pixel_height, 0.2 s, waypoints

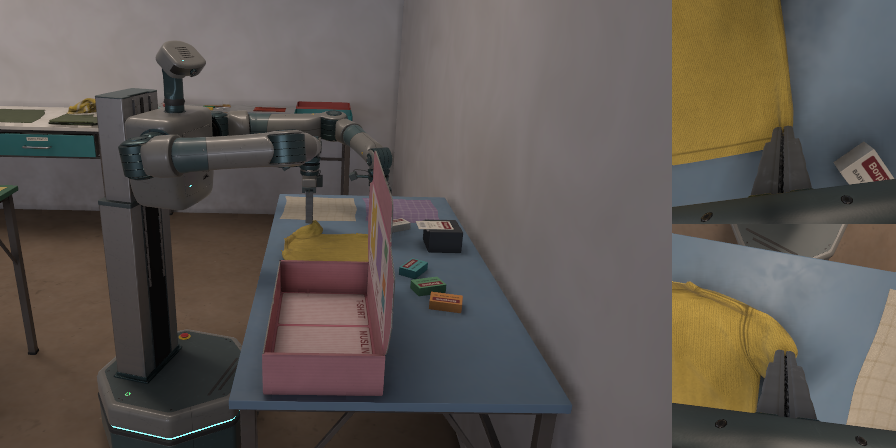R -74 699 1948, 0 100 4, -2 -4 100, 2. L 154 722 1903, 0 100 4, -1 -4 100, 2. Base. Camera 752, 1 34 94, 100 -3 0

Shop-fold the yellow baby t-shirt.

R308214075505500501502 L375229040505500500502 B500500500
